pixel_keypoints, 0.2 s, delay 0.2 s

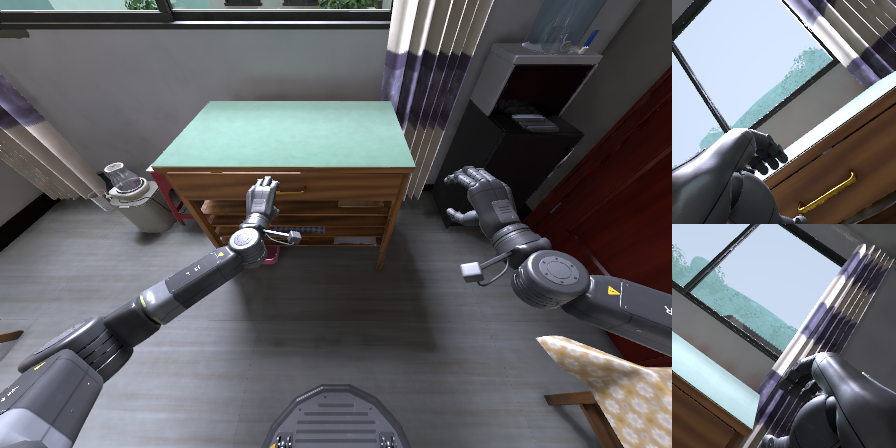R 254 -59 492, -15 -23 96, -11 -96 -25, 54, tips 15 13 124, 21 81 125, 4 81 125, -13 82 121, -27 84 110. L -185 -77 692, 0 -15 99, 0 99 15, 63, tips 15 -8 124, 21 -86 125, 4 -86 125, -13 -87 122, -28 -88 109. Base. Head 0 39. Camera 632, 0 -65 -76

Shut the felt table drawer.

R660470500614484501614431498t500500500i500500500m500500500r500499500l500500500 L418480421434494439432447429t500503500i500497500m500497500r500497500l500499499 B500500500
